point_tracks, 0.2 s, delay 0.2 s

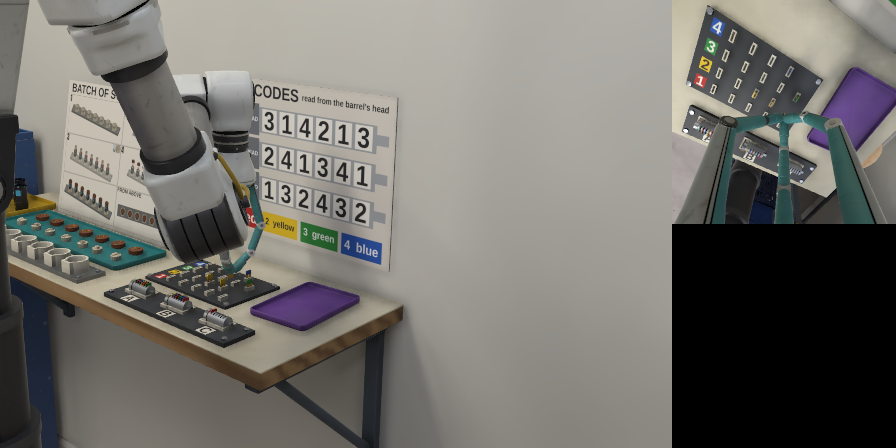R -178 72 1381, -3 96 29, 77 20 -60, 0, tips 0 -8 199, 4 3 199, -5 3 199. Camera 524, 3 -96 -28
0: (230.0, 197.3, 1.346)
1: (226.8, 263.9, 1.387)
2: (234.9, 266.7, 1.375)
3: (0.000, -0.008, 0.199)
4: (0.004, 0.003, 0.199)
5: (-0.005, 0.003, 0.199)

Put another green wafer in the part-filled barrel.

0: (219.4, 212.6, 1.255)
1: (216.2, 283.4, 1.296)
2: (224.7, 286.6, 1.284)
3: (0.000, -0.002, 0.197)
4: (-0.004, -0.002, 0.195)
5: (0.002, -0.001, 0.196)
